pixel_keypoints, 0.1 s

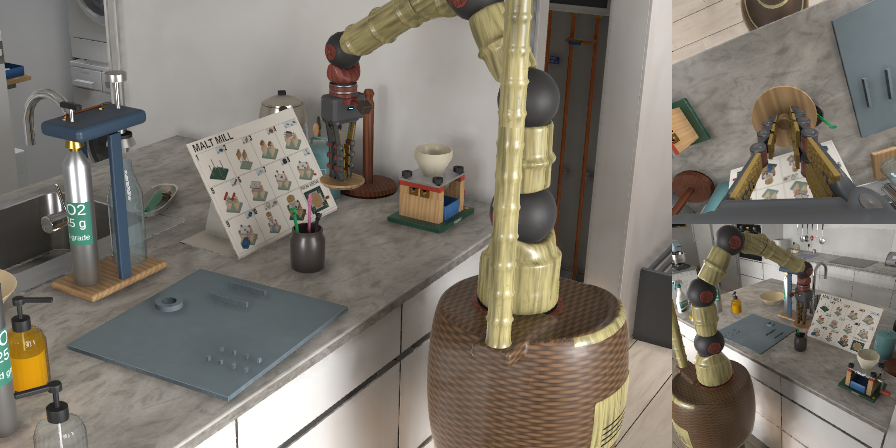R 15 -124 2378, -1 94 35, -78 21 -59, 18. Base. Camera 990, 0 -93 -36

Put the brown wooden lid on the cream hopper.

R523333521528405520517408523 B500500500
